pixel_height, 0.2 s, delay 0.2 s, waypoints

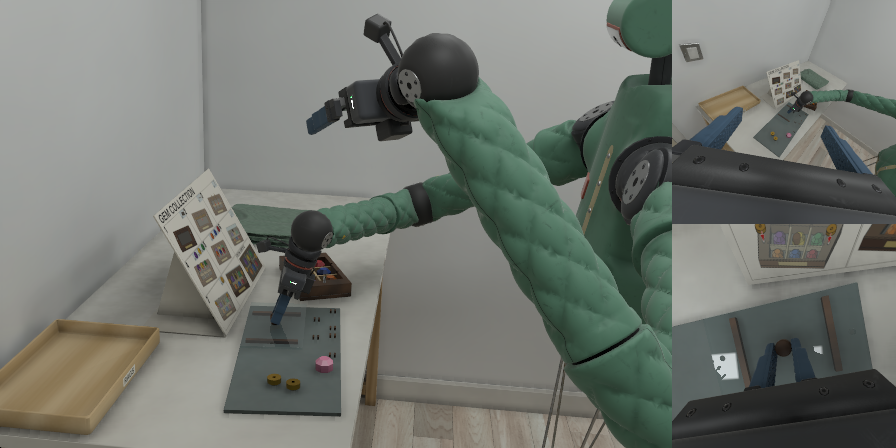R -106 718 1579, -34 94 0, 0 0 100, 21. L 31 191 1048, -41 41 81, 89 -2 46, 110. Base. Camera 758, 1 30 95, 100 -3 0

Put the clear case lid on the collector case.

R276314041499499499489 L353120568500500500500 B500500501
